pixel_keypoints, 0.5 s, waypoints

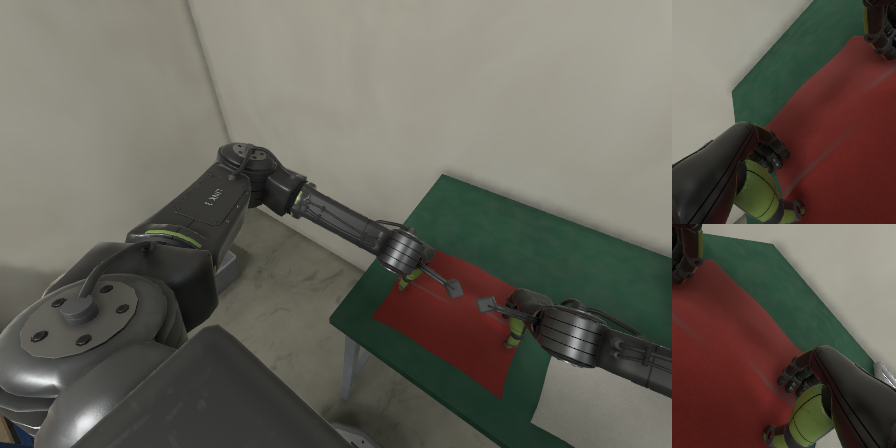R 365 212 578, 7 70 71, 45 -66 60, 48, tips 14 7 124, 21 71 126, 4 69 126, -13 69 122, -27 71 110. L 182 125 662, -4 65 76, -67 55 -50, 49, tips 14 -8 124, 21 -75 126, 4 -69 126, -12 -69 122, -28 -69 109. Base. Camera 581, 0 -69 -72

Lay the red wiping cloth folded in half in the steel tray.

R695601516670655535671636494t502528497i499485497m500492498r500492500l500493500 L589530513571581525578567498t502472497i500514497m500506498r500505500l500502500 B500500500
